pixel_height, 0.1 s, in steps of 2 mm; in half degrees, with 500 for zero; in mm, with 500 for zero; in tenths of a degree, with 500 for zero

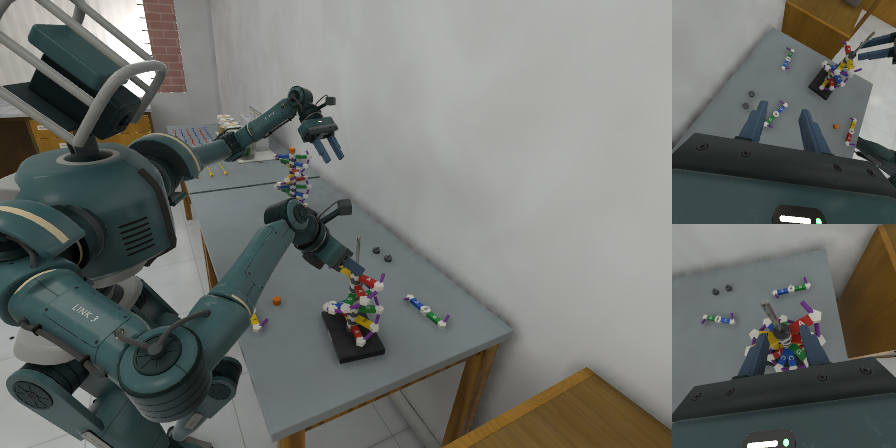R 50 430 643, 60 70 39, 54 0 -84, 44. L 5 312 1026, 51 70 -51, -71 0 -71, 44. Base. Camera 1429, 2 46 89, 100 -4 0

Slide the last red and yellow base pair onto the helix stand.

R343265510 L323169543500508500500 B500500500
